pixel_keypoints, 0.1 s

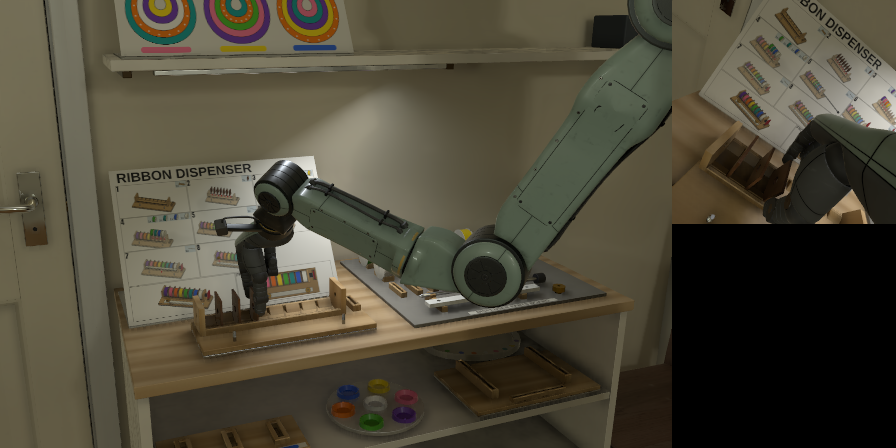R -147 132 1259, -1 96 29, -35 -27 89, 35, tips 19 19 149, 19 93 150, 8 52 84, -13 49 73. Base. Camera 542, 0 -96 -28

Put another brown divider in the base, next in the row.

R416496496423600494414582498t500499500m500500505r500499506 B500500500
